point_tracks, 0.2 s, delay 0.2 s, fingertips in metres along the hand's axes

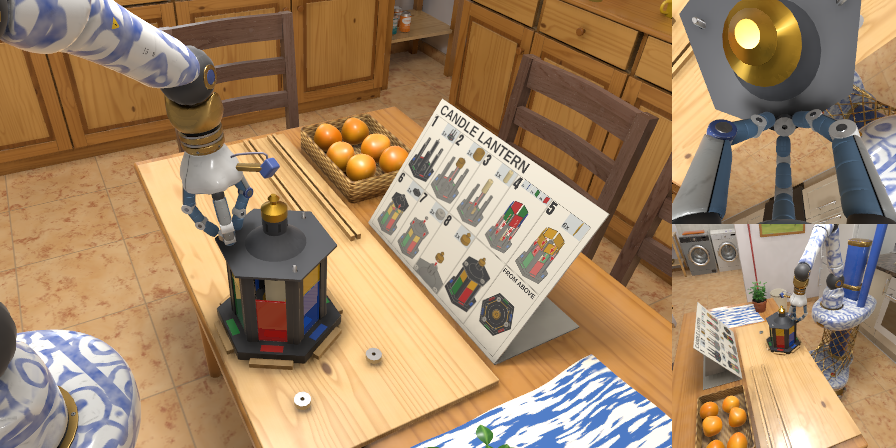R -170 8 893, 8 79 61, -65 51 -57, 25, tips 0 -20 146, 18 9 146, -18 9 145. Base. Camera 763, 3 -79 -61
0: (207.7, 161.9, 0.820)
1: (235.3, 220.9, 0.906)
2: (213.4, 235.7, 0.881)
3 thumb: (0.000, -0.020, 0.146)
4 index: (0.018, 0.009, 0.146)
5 middle: (-0.018, 0.009, 0.145)
base: (0.000, 0.000, 0.000)

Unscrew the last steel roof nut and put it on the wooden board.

0: (209.5, 155.3, 0.818)
1: (240.2, 221.1, 0.891)
2: (209.6, 226.7, 0.884)
3 thumb: (0.000, -0.021, 0.146)
4 index: (0.019, 0.010, 0.146)
5 middle: (-0.019, 0.011, 0.146)
